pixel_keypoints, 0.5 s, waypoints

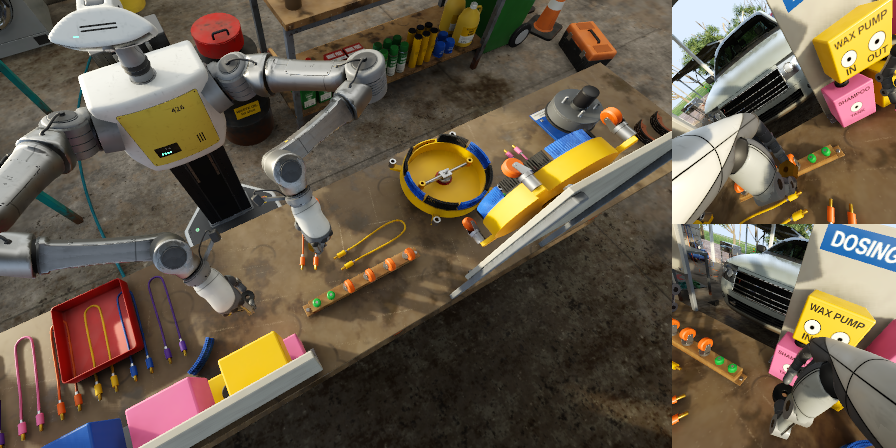R -228 187 857, 25 26 93, 56 74 -36, 15, tips 16 29 123, 17 72 124, 7 48 68, -11 46 61. L -60 55 869, 0 45 89, -60 -71 36, 10, tips 16 -32 134, 17 -68 135, 7 -48 68, -11 -47 60. Base. Camera 1024, 0 -44 -90

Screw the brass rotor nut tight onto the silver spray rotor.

R386601500410601497414611503t503507498i501493498m500500500r500500500 L471485518472512515477520519t502481494i503517494m500501500r500501500 B500500500
